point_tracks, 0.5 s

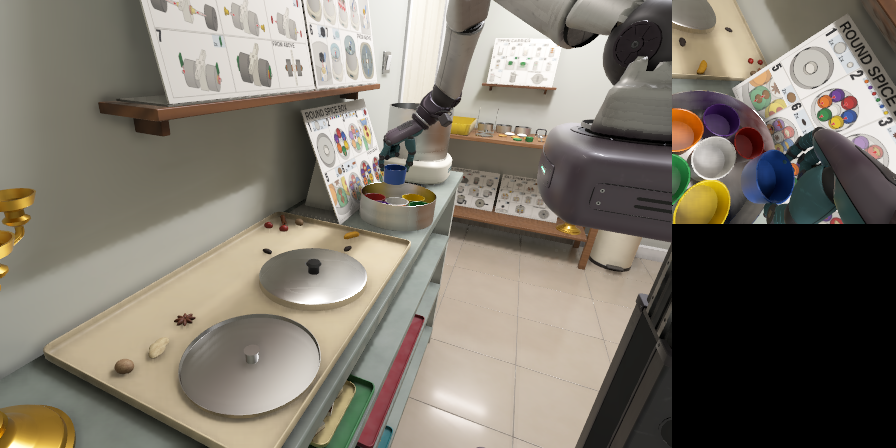R 168 -162 1089, -6 83 55, -100 0 -10, 34, tips 15 13 124, 15 80 125, 6 45 63, -10 43 56, -22 42 51. Base. Camera 400, 4 -92 -40
0: (399.8, 125.6, 1.023)
1: (402.8, 166.6, 1.092)
2: (384.2, 166.2, 1.087)
3: (0.015, 0.013, 0.124)
4: (0.015, 0.080, 0.125)
5: (0.006, 0.045, 0.063)
6: (-0.010, 0.043, 0.056)
7: (-0.022, 0.042, 0.051)
base: (0.000, 0.000, 0.000)

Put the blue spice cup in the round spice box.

0: (398.2, 134.1, 1.032)
1: (398.6, 174.1, 1.100)
2: (385.3, 173.9, 1.096)
3: (0.016, 0.028, 0.122)
4: (0.016, 0.065, 0.124)
6: (-0.010, 0.044, 0.056)
7: (-0.021, 0.041, 0.051)
